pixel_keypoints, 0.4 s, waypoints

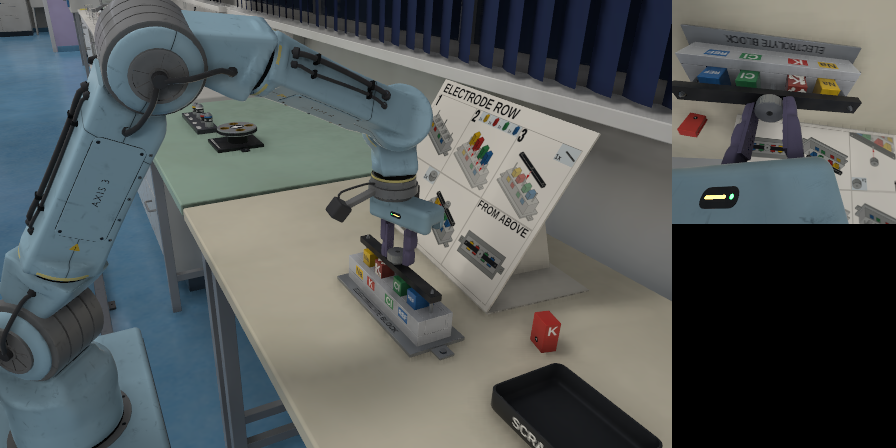R 81 37 835, 0 91 42, -69 -30 65, 29. Base. Camera 484, -1 -90 -43

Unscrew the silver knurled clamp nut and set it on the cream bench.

R554426486558540506544541467 B500500500
